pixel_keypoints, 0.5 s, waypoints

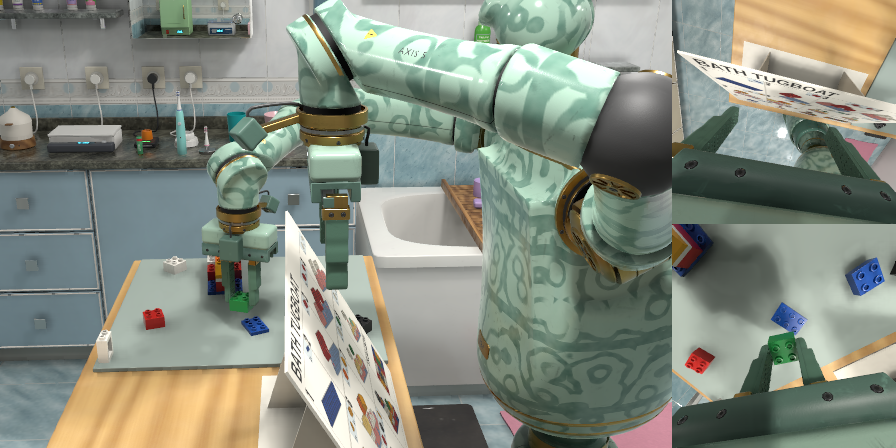R -152 116 1240, -1 94 35, 96 10 -26, 30. L -3 30 791, 0 94 35, -7 -35 94, 110. Base. Camera 619, 0 -94 -35

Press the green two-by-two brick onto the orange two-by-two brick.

R388442592381539585402539596 L495372501 B500500500
